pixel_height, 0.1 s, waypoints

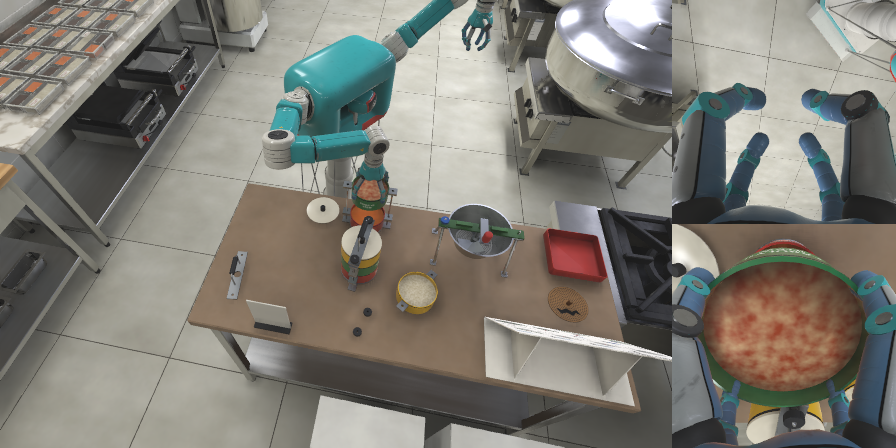R 123 996 873, 0 100 -1, 56 -1 -83, 124, tips 0 -70 123, 68 0 123, 0 67 123, -68 0 123. L 511 753 1367, 0 100 0, -71 0 -70, 42, tips 0 28 123, 28 0 123, 0 -28 123, -28 0 123. Base. Camera 1201, 0 81 59, 100 0 0

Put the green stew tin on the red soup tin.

R370188200501500500485t500516503i460503502m500462501r537502503 L472044447500501500499t500500500i499500500m500501500r501500500 B500500500
